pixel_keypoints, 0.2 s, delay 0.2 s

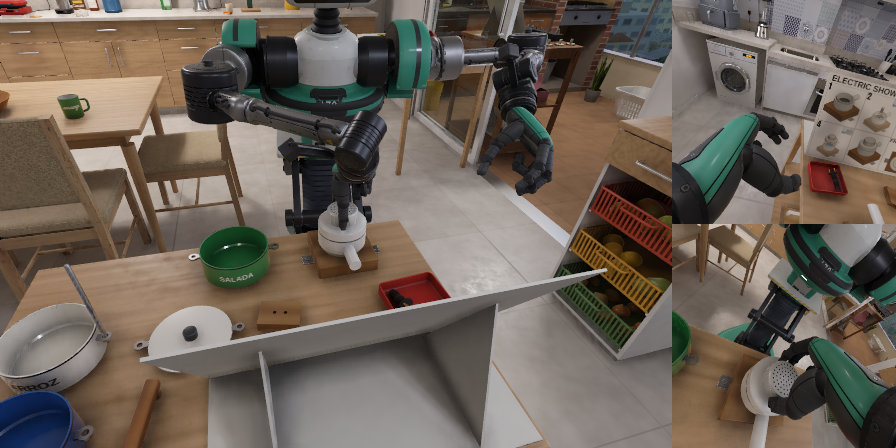R 12 -22 712, -3 80 60, -1 -60 80, 50, tips 14 14 124, 25 78 125, 7 79 125, -10 40 61, -21 40 55. L 288 -81 642, -59 81 1, -63 -47 61, 57, tips 15 -11 124, 24 -83 125, 6 -83 125, -10 -41 65, -21 -39 59. Base. Camera 508, 2 -81 -59

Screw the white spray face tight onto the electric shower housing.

R508398503494489523516476483t503538489i497481496m499481495r500501496l500501497 L706345499646417497684441502t500500500i500500500m500500500r500500500l500500500 B500500500
